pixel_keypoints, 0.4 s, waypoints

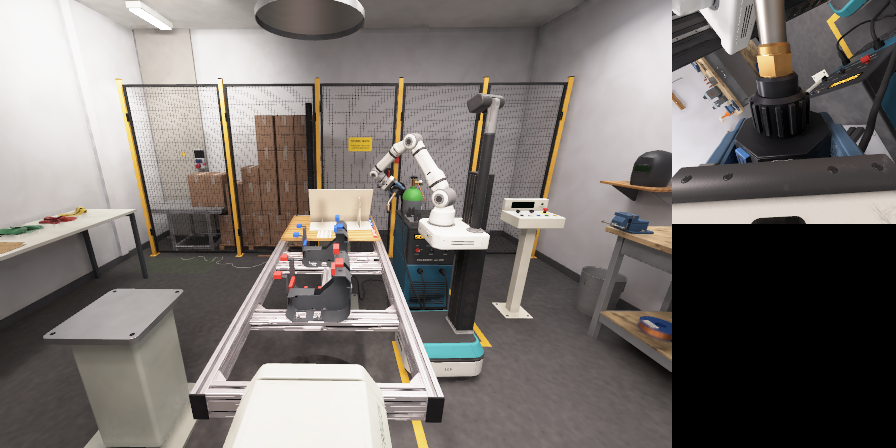R 459 -232 2034, 79 62 0, -44 55 71, 78. Base. Camera 638, 0 -96 -30

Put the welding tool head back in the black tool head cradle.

R554440546570448559563458548 B500500500
